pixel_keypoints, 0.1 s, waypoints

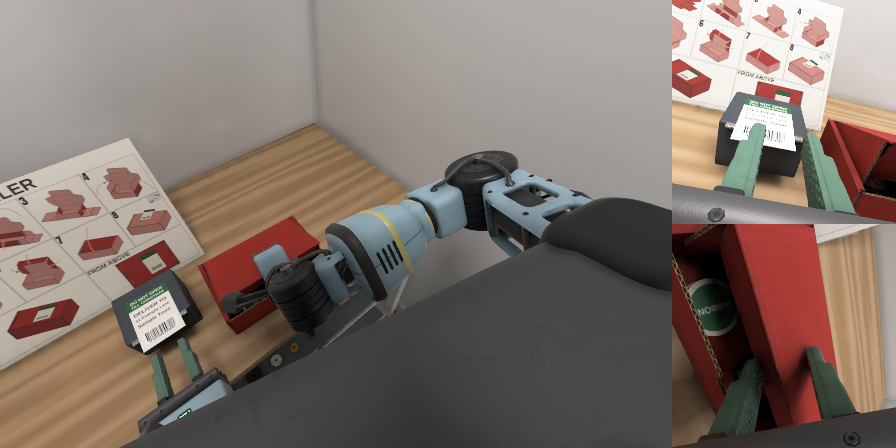R -135 92 569, -43 -2 90, -41 -88 -22, 38. L -266 212 461, -60 -57 56, 80 -49 36, 32. Base. Head -25 52. Camera 614, 0 -62 -79

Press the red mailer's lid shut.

R447580500439585499427551507 L358801497351680501318709496 B500500500 E505501
